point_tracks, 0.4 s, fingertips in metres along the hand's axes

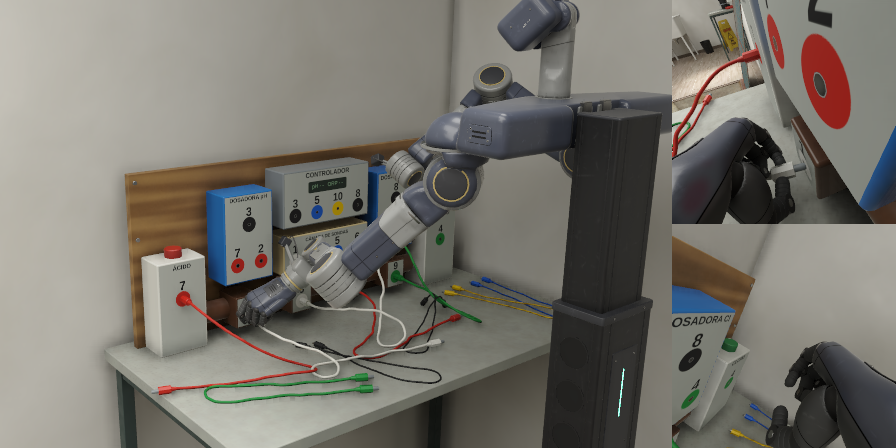R 240 -64 2065, 13 67 73, 59 -65 48, 13, tips 17 27 106, 17 67 107, 6 43 74, -10 40 66, -21 39 59. L -198 235 1929, -31 78 54, 79 -10 60, 1, tips 14 -35 105, 18 -58 108, 7 -45 63, -10 -44 56, -22 -42 51. Base. Camera 769, 1 -97 -26
0: (426.9, 163.6, 1.977)
1: (425.8, 201.8, 2.057)
2: (432.7, 193.7, 2.072)
3 thumb: (0.017, 0.027, 0.106)
4 index: (0.017, 0.067, 0.107)
5 middle: (0.006, 0.043, 0.074)
6 ring: (-0.010, 0.040, 0.066)
7 little: (-0.021, 0.039, 0.059)
10: (265.1, 284.5, 1.863)
11: (255.5, 320.9, 1.935)
12: (247.8, 322.5, 1.922)
13 thumb: (0.014, -0.035, 0.105)
14 index: (0.018, -0.058, 0.108)
15 middle: (0.007, -0.045, 0.063)
16 ring: (-0.010, -0.044, 0.056)
17 little: (-0.022, -0.042, 0.051)
base: (0.000, 0.000, 0.000)

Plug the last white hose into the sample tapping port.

0: (426.4, 163.8, 1.979)
1: (425.3, 202.0, 2.058)
2: (432.3, 193.8, 2.074)
5 middle: (0.006, 0.044, 0.075)
10: (269.1, 285.6, 1.856)
11: (259.1, 322.1, 1.928)
12: (251.8, 323.5, 1.916)
13 thumb: (0.022, -0.063, 0.086)
14 index: (0.025, -0.030, 0.084)
base: (0.000, 0.000, -0.002)
